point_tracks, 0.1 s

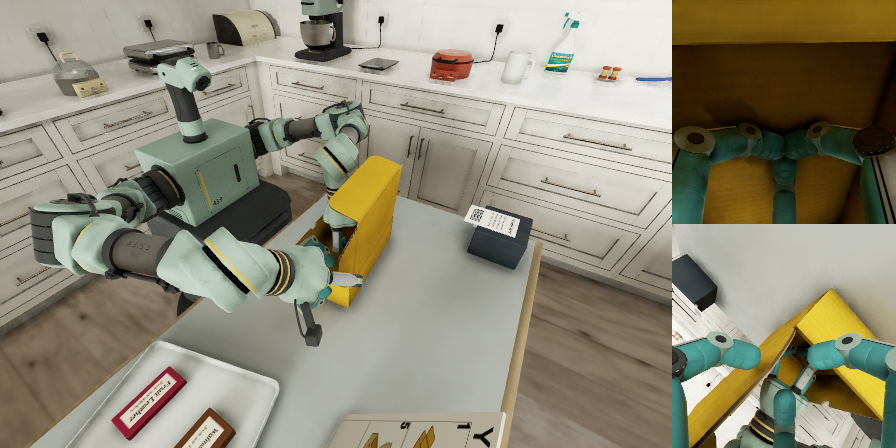R 3 94 537, 53 18 83, -84 -1 54, 40, tips 0 -28 132, 24 14 132, -24 14 132. L 32 65 762, 14 84 52, 99 -13 -5, 0, tips 0 8 130, 6 -4 130, -7 -3 132. Base. Camera 555, -1 -76 -64
0: (292.5, 273.1, 0.438)
1: (351.2, 278.2, 0.520)
2: (322.8, 274.5, 0.553)
3: (0.000, -0.028, 0.132)
4: (0.024, 0.014, 0.132)
5: (-0.024, 0.014, 0.132)
10: (341.7, 207.4, 0.700)
11: (351.9, 248.6, 0.761)
12: (344.0, 249.6, 0.762)
13: (0.000, 0.008, 0.130)
14: (0.006, -0.004, 0.130)
15: (-0.007, -0.003, 0.132)
base: (0.000, 0.000, 0.000)

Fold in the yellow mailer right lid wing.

0: (274.2, 264.6, 0.458)
1: (339.0, 275.5, 0.527)
2: (314.1, 275.0, 0.564)
4: (0.024, 0.013, 0.132)
5: (-0.023, 0.014, 0.132)
10: (341.3, 211.7, 0.708)
11: (351.8, 252.2, 0.769)
12: (343.7, 253.2, 0.770)
13: (0.000, 0.007, 0.131)
14: (0.005, -0.007, 0.131)
15: (-0.005, -0.001, 0.131)
